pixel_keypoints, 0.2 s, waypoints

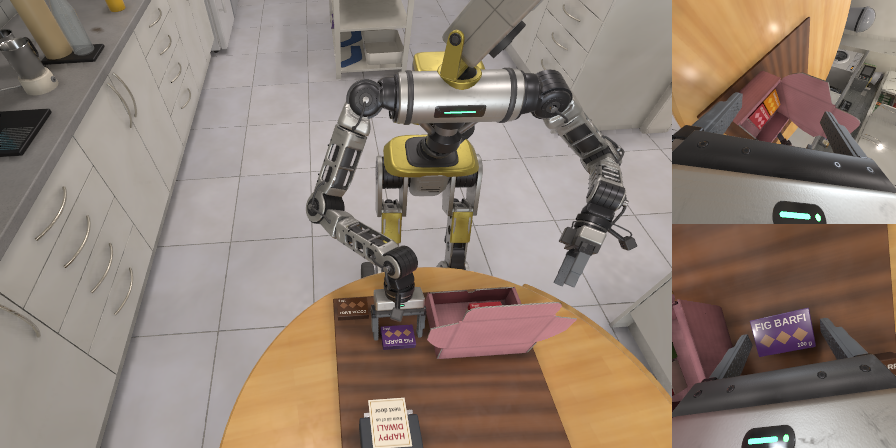R 151 266 955, 5 87 49, -100 6 -1, 96. L 518 127 881, -42 91 2, -34 -14 -93, 110. Base. Camera 1702, -3 -63 -78

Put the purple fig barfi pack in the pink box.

R561608505583663504537667504 L750511500 B500500500
